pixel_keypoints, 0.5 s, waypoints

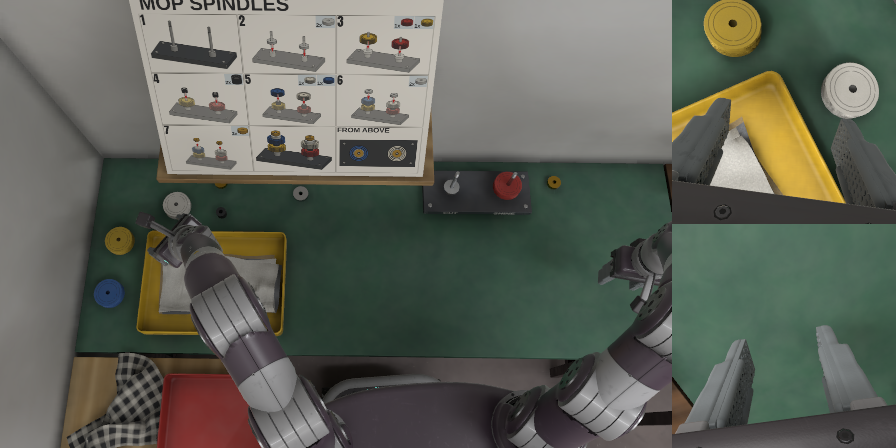R 549 107 1181, 0 33 94, -98 -18 7, 49. L -348 26 1269, -48 -7 87, 59 -76 26, 78. Base. Camera 1287, -1 -32 -95

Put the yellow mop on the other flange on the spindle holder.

R809556500797585500764577500 L292509523290480518266540516 B500500500
